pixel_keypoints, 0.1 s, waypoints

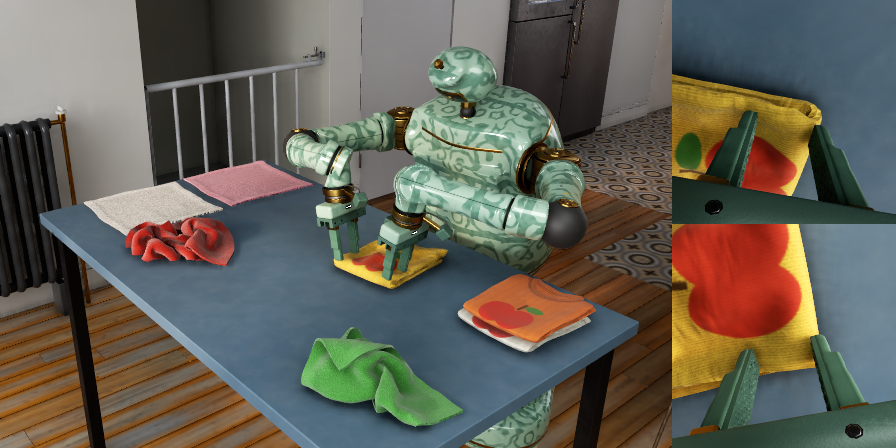R 24 61 1661, 13 95 28, -68 29 -67, 42. L 126 97 1574, -15 85 51, -68 28 -67, 42. Base. Camera 1553, 0 -92 -40

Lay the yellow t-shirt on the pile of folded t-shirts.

R503475505 L569508505549586505567572505 B500500500
